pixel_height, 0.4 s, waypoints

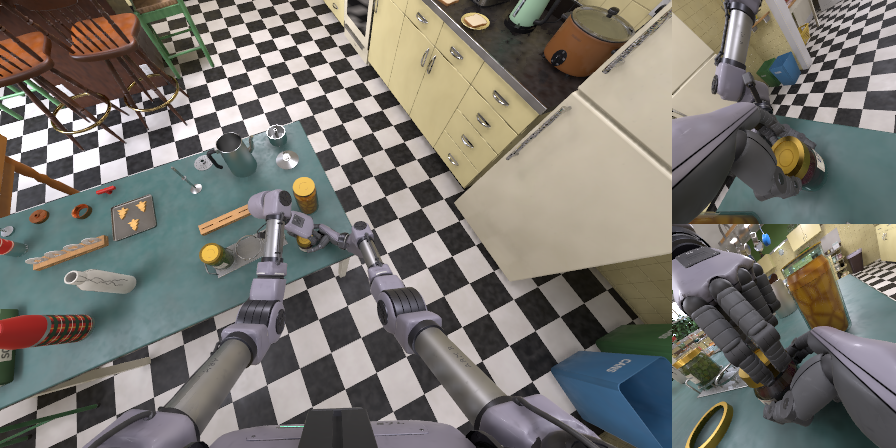R -115 845 258, -86 39 -33, -36 0 93, 59, tips 15 9 125, 24 84 125, 5 84 125, -12 43 55, -28 40 51. L -119 795 256, -1 100 0, -97 -1 25, 54, tips 14 -14 124, 24 -83 125, 5 -82 125, -11 -40 63, -27 -38 57. Base. Camera 888, 0 93 37, 100 0 0

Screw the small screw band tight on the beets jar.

R306241043500500500485t504547486i498475495m500477495r500499501l500500500 L304237093499610500485t505454485i498525495m500525493r500500496l500500498 B500500500
